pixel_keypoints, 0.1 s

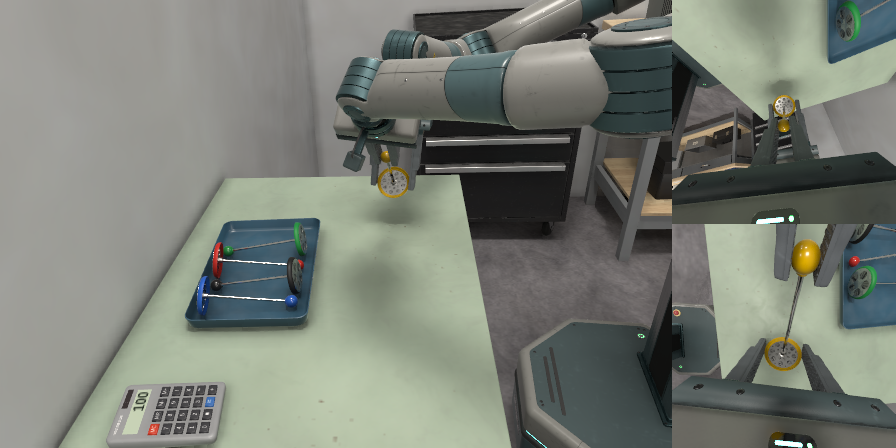R 118 -89 1113, -4 91 42, -96 -15 23, 66. L 92 -122 981, 19 24 95, -96 -16 23, 20. Camera 609, -7 -85 -52

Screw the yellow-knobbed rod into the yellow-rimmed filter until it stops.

R560349500574437501537431499 L542360500546394498553405502
